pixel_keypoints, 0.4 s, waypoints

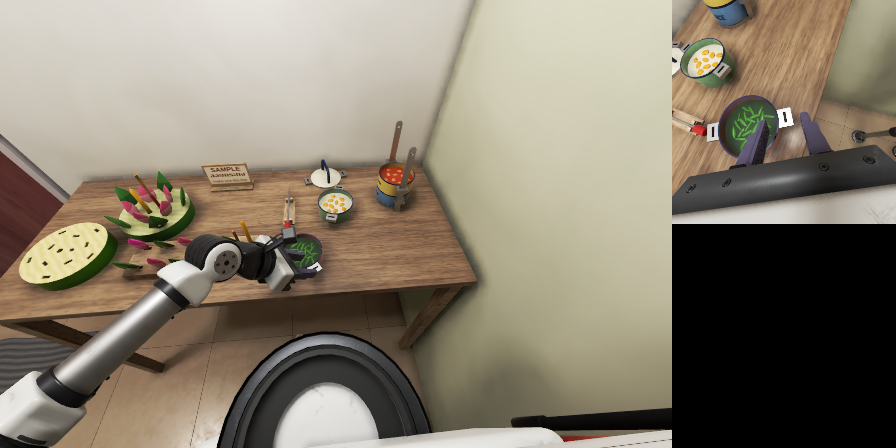R -72 95 574, 54 19 82, 58 62 -52, 44. Camera 1348, 0 -64 -77

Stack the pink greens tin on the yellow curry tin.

R441559576470549561484577565
